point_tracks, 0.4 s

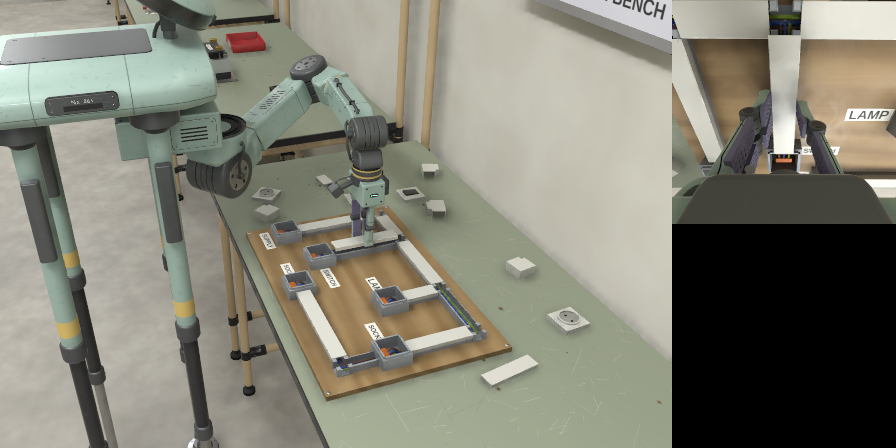R 65 23 1544, 0 86 52, 35 49 -80, 29. Base. Camera 876, 0 -86 -52
0: (365.4, 185.8, 1.482)
1: (359.9, 228.0, 1.563)
2: (368.2, 238.8, 1.524)
base: (0.000, 0.000, 0.000)

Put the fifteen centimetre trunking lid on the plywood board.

0: (364.1, 189.9, 1.485)
1: (359.5, 232.8, 1.563)
2: (366.1, 241.5, 1.532)
